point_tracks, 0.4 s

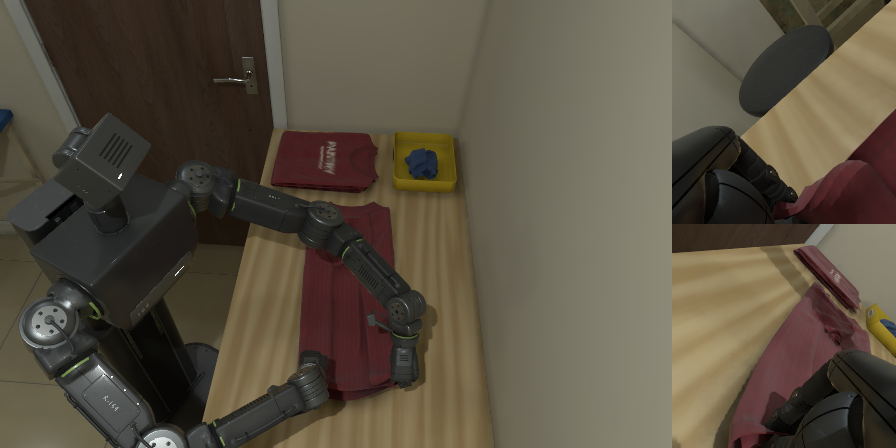R -67 362 1247, 0 62 79, 2 -79 62, 1, tips 12 30 106, 18 43 106, 3 45 105, -11 40 103, -24 40 92. L 141 371 1240, 0 62 79, 3 -79 62, 0, tips 13 -28 104, 17 -39 104, 2 -38 105, -11 -38 103, -23 -39 92. Base. Camera 1265, 1 -65 -76
0: (305.1, 353.0, 1.152)
1: (307.0, 378.1, 1.240)
2: (307.5, 369.7, 1.253)
3: (0.012, 0.030, 0.106)
4: (0.018, 0.043, 0.106)
5: (0.003, 0.045, 0.105)
6: (-0.011, 0.040, 0.103)
7: (-0.024, 0.040, 0.092)
10: (399.3, 357.7, 1.146)
11: (394.1, 374.3, 1.246)
12: (394.4, 382.5, 1.234)
13: (0.013, -0.028, 0.104)
14: (0.017, -0.039, 0.104)
15: (0.002, -0.038, 0.105)
16: (-0.011, -0.038, 0.103)
17: (-0.023, -0.039, 0.092)
base: (0.000, 0.000, 0.000)

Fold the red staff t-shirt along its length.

0: (303.9, 353.3, 1.116)
1: (306.0, 378.9, 1.205)
2: (306.5, 370.6, 1.217)
3: (0.016, 0.063, 0.090)
4: (0.015, 0.026, 0.097)
5: (0.004, 0.037, 0.102)
6: (-0.011, 0.038, 0.103)
7: (-0.023, 0.041, 0.092)
10: (401.3, 357.5, 1.111)
11: (395.8, 374.7, 1.211)
12: (396.1, 383.1, 1.199)
13: (0.016, -0.054, 0.093)
14: (0.016, -0.024, 0.097)
15: (0.005, -0.032, 0.102)
